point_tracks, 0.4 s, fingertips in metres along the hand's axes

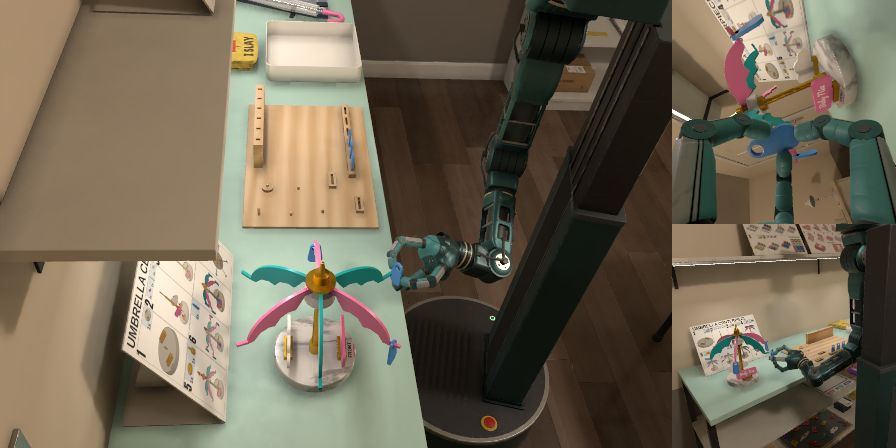R 120 112 1341, -85 36 -38, 39 92 0, 30, tips 0 -25 136, 19 11 136, -21 12 136. Base. Camera 1183, 7 -69 -72
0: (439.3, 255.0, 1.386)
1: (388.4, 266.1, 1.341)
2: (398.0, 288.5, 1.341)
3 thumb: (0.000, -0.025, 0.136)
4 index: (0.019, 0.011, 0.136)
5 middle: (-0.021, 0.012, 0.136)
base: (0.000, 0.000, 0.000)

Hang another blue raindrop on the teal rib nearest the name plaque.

0: (438.0, 256.5, 1.373)
1: (386.2, 272.8, 1.339)
2: (393.5, 288.4, 1.338)
3 thumb: (0.000, -0.021, 0.134)
4 index: (0.019, 0.009, 0.135)
5 middle: (-0.018, 0.008, 0.135)
